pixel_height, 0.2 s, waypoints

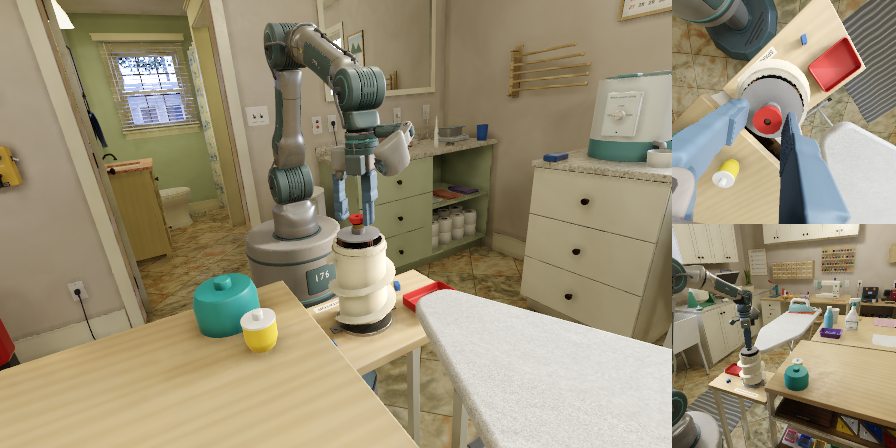R 42 228 651, -1 100 0, 88 1 -47, 44. Camera 481, -3 34 94, 100 9 0

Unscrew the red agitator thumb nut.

R361218254499559500500
